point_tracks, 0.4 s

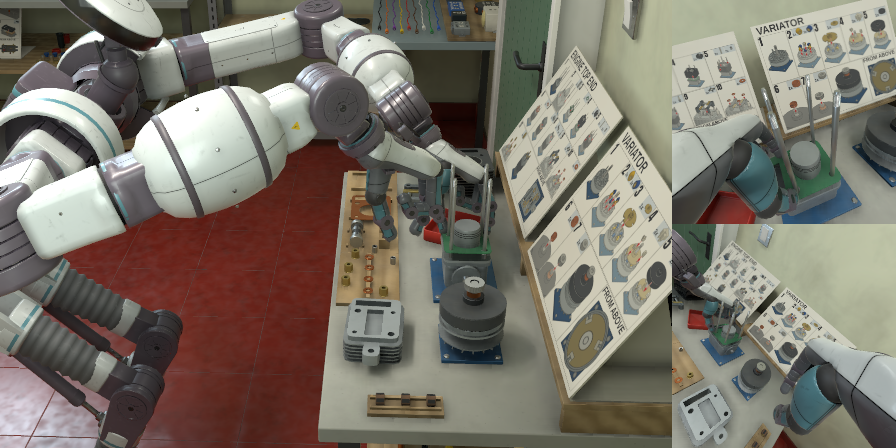R 100 4 1226, 1 87 49, 96 -16 25, 8, tips 21 38 153, 23 79 154, 9 54 93. L 243 2 1615, -1 98 20, -100 -2 5, 34, tips 22 -26 153, 22 -106 155, 9 -55 79. Base. Camera 896, -1 -87 -49
0: (404.8, 151.3, 1.167)
1: (393.5, 227.1, 1.223)
2: (411.4, 224.1, 1.230)
3: (0.021, 0.038, 0.153)
4: (0.023, 0.079, 0.154)
5: (0.009, 0.054, 0.093)
10: (462.5, 162.3, 1.591)
11: (446.3, 223.6, 1.616)
12: (474.3, 224.0, 1.613)
13: (0.022, -0.026, 0.153)
14: (0.022, -0.106, 0.155)
15: (0.009, -0.055, 0.079)
base: (0.000, 0.000, 0.000)

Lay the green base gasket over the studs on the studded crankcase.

0: (404.9, 151.4, 1.167)
1: (393.7, 227.2, 1.223)
2: (411.5, 224.2, 1.230)
10: (462.9, 163.5, 1.592)
11: (450.7, 224.7, 1.616)
12: (470.8, 225.0, 1.614)
13: (0.023, -0.034, 0.151)
14: (0.022, -0.099, 0.155)
